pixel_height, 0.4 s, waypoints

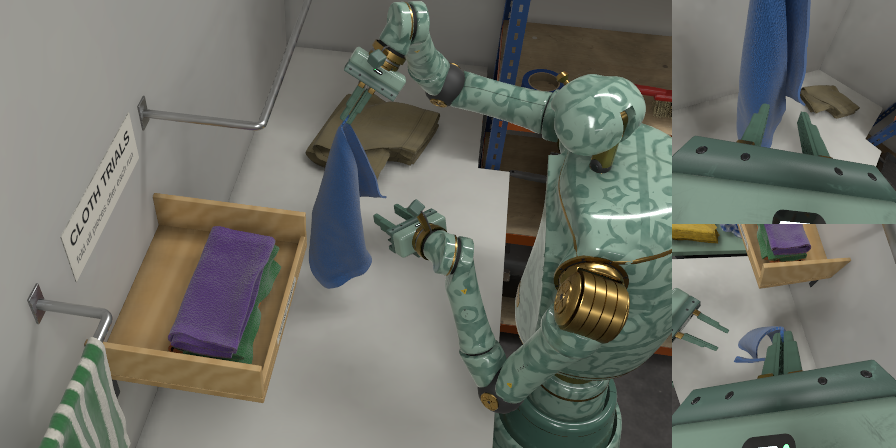R 23 1073 1309, -53 77 -36, -85 -45 28, 2. L 108 1272 1234, -53 30 80, 83 0 55, 41. Base. Camera 1566, 0 72 69, 100 0 0

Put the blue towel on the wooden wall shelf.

R347115493500500500498 L388199294495503496500 B500500500
